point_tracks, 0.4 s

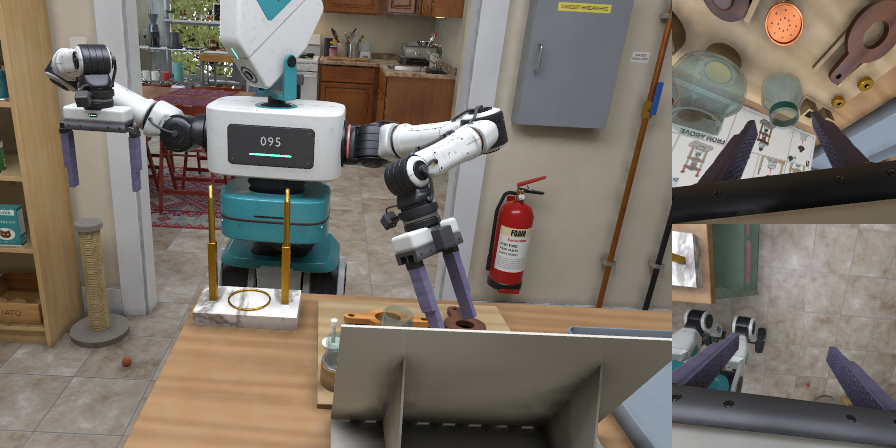R -504 -90 1219, -5 93 36, -100 -7 4, 128. L 200 163 950, 30 95 -1, 71 -22 67, 80. Base. Camera 608, 5 -93 -36
0: (98.8, 127.3, 1.176)
1: (137.5, 184.2, 1.216)
2: (71.1, 179.6, 1.222)
10: (430.7, 251.8, 0.952)
11: (468.5, 309.5, 0.983)
12: (435.0, 329.0, 0.917)
base: (0.000, 0.000, 0.000)

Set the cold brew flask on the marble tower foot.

0: (98.9, 127.3, 1.176)
1: (137.5, 184.3, 1.216)
2: (71.1, 179.6, 1.222)
10: (437.5, 271.7, 0.952)
11: (475.1, 328.9, 0.983)
12: (442.0, 349.8, 0.917)
